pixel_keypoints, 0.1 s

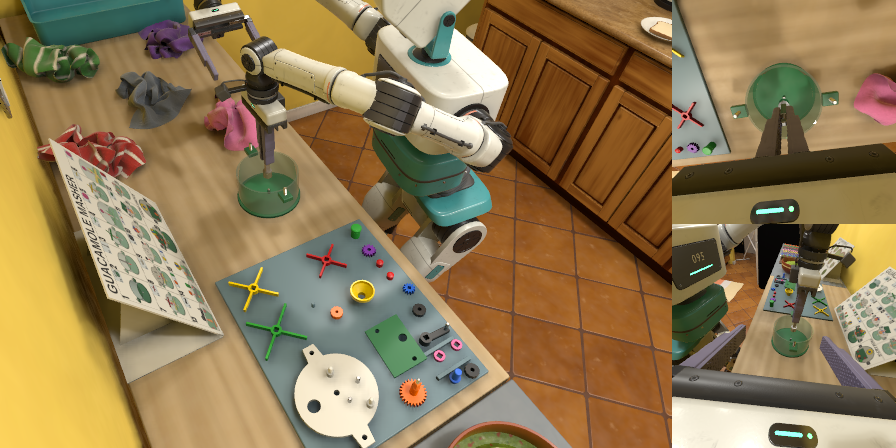R -235 -388 1187, 46 87 -16, -84 38 -39, 128. L -164 -160 1142, -5 66 75, -53 -65 54, 9. Base. Camera 893, 6 -66 -75

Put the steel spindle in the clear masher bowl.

R384206500 L429356525430412521433419525 B500500500
